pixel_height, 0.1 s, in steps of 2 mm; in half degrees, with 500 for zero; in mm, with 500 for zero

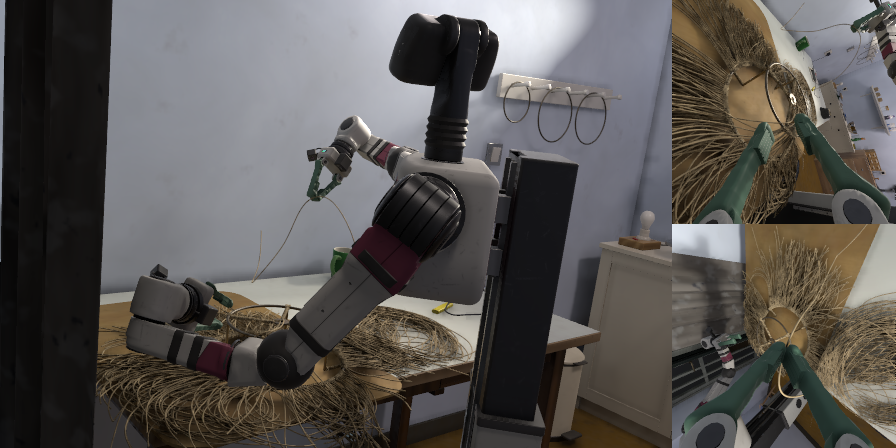R -24 269 1722, -39 76 -51, 66 62 42, 0. L -173 432 1243, 35 36 86, 36 -90 23, 28. Camera 1355, 2 19 98, 99 -11 0

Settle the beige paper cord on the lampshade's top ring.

L217311462
